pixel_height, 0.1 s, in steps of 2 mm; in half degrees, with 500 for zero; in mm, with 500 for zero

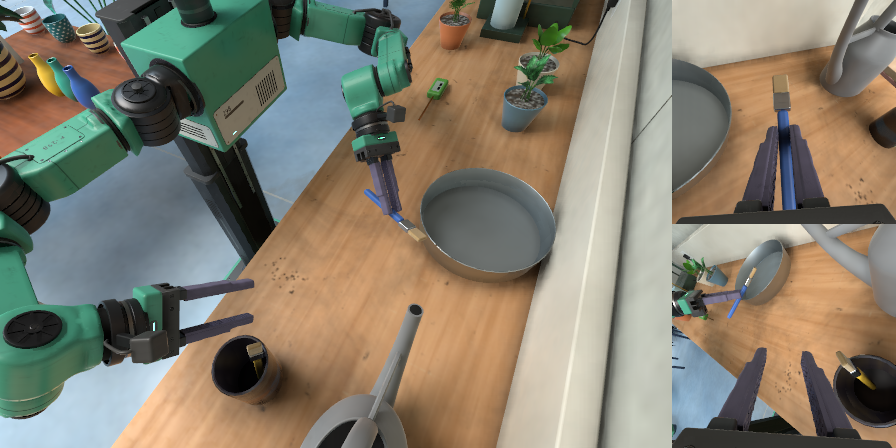R -168 455 186, 64 63 44, -10 63 -77, 40. L 66 520 394, 21 60 -77, -81 -34 -48, 13. Camera 1584, -6 82 57, 100 8 0

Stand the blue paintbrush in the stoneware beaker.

R250289566513509507500 L363213537492512503487
